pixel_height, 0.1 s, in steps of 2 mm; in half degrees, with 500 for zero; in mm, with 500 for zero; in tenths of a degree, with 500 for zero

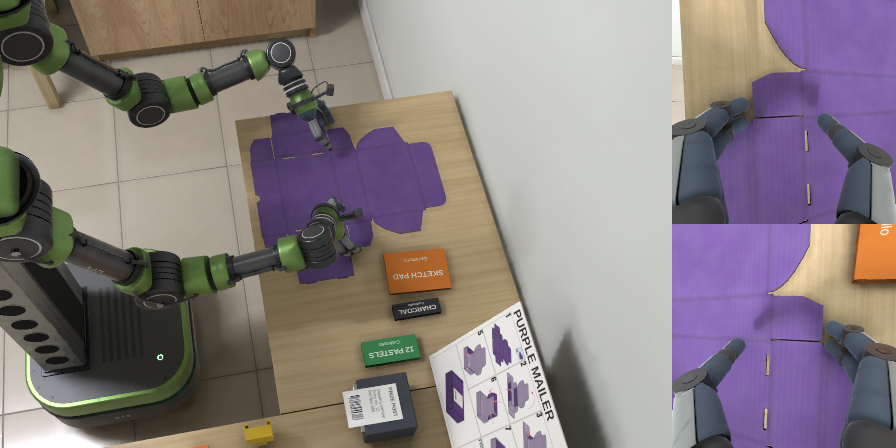R 65 1620 867, 41 85 33, 30 21 -93, 89, tips 0 -53 145, 12 52 147, -12 54 147. L 15 1622 1146, 50 85 -17, 5 -22 -97, 76, tips 0 47 146, 12 -46 147, -12 -48 147. Base. Camera 2434, 2 88 48, 100 -2 0

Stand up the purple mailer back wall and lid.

R331231406501500501499t500499500i500500500m500497500 L312135405498500501499t500500500i500500500m500501500 B500500500
